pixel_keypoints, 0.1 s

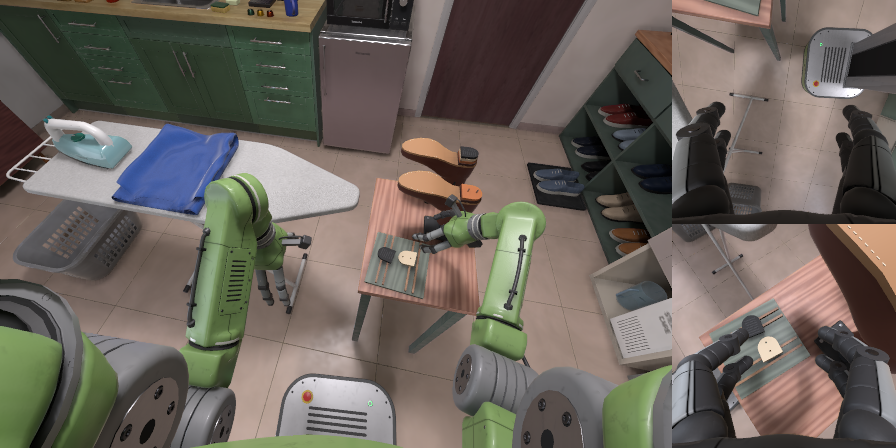R 266 22 773, -38 9 92, 74 -56 37, 77, tips 18 -47 147, 18 46 147, -18 46 146, -18 -47 147. L -119 103 633, 13 54 83, -7 84 -54, 126, tips 18 74 147, 18 -74 147, -18 -74 147, -18 74 147. Base. Camera 807, 0 -56 -83

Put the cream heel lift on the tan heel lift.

R615512543573542524590505537t500500500i500500500m500500500r500500500 L430528500 B500500500
